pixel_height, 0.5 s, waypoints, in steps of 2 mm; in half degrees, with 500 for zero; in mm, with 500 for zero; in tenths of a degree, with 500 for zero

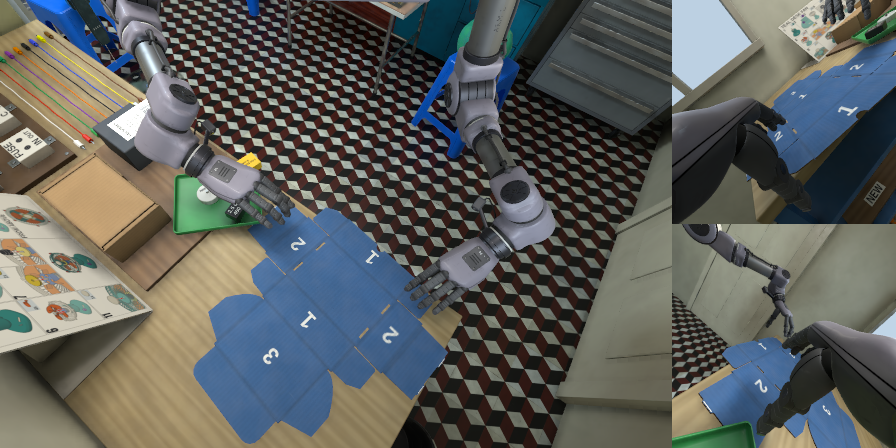R -112 595 339, 39 91 -16, 83 -42 -36, 96, tips 15 -12 123, 26 105 124, 5 106 125, -16 106 122, -40 102 103. L 239 656 199, -29 94 -18, 79 34 51, 96, tips 15 12 123, 26 -105 124, 5 -106 125, -16 -106 122, -40 -102 103. Base. Camera 1506, 5 89 45, 100 -6 0

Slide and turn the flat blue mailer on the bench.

R265204455500500500500 L430280425500500500500 B566627325
